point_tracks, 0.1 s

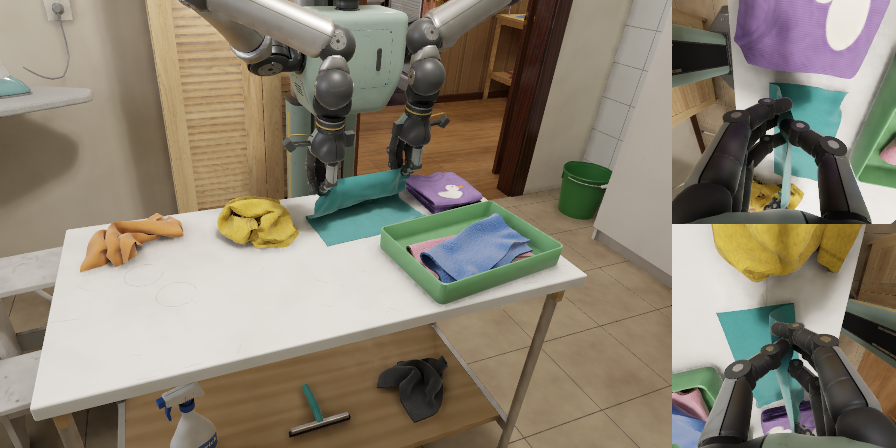R -28 -83 1070, -10 76 65, -39 -63 67, 0, tips 0 -2 144, 23 -5 144, 0 12 150, -23 -5 144. L 163 -131 1152, -11 76 64, 40 63 -67, 0, tips 0 3 142, 23 0 144, 0 -12 148, -23 0 144. Base. Camera 1374, 3 -86 -51
0: (327.3, 138.8, 0.992)
1: (323.9, 188.3, 1.063)
2: (320.6, 183.1, 1.076)
3: (0.000, -0.002, 0.144)
4: (0.023, -0.005, 0.144)
5: (0.000, 0.012, 0.150)
6: (-0.023, -0.005, 0.144)
10: (413.9, 123.8, 1.075)
11: (405.1, 170.7, 1.145)
12: (401.0, 166.1, 1.159)
13: (0.000, 0.003, 0.142)
14: (0.023, 0.000, 0.144)
15: (0.000, -0.012, 0.148)
16: (-0.023, 0.000, 0.144)
base: (0.000, 0.000, 0.000)

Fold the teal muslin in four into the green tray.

0: (330.4, 147.8, 0.985)
1: (326.9, 197.2, 1.055)
2: (323.4, 191.8, 1.069)
3: (0.000, 0.008, 0.139)
4: (0.023, -0.005, 0.143)
5: (0.000, -0.003, 0.144)
10: (418.7, 132.3, 1.064)
11: (408.8, 178.5, 1.136)
12: (404.7, 173.6, 1.149)
13: (0.000, -0.004, 0.139)
15: (0.000, 0.000, 0.144)
